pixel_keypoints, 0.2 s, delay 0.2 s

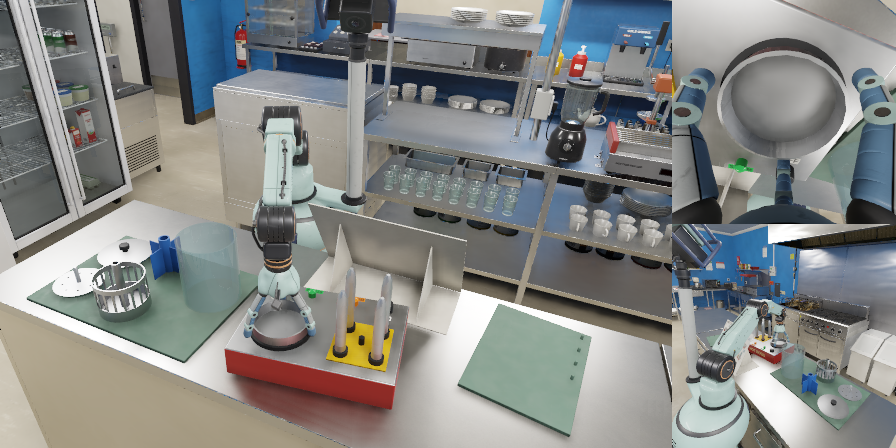R -127 217 1081, -3 86 50, -89 -25 38, 142, tips 0 -81 146, 70 40 147, -70 40 146. Base. Camera 852, 3 -86 -50

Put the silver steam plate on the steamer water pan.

R442562487t500500501i500500499m500500500 B500500500
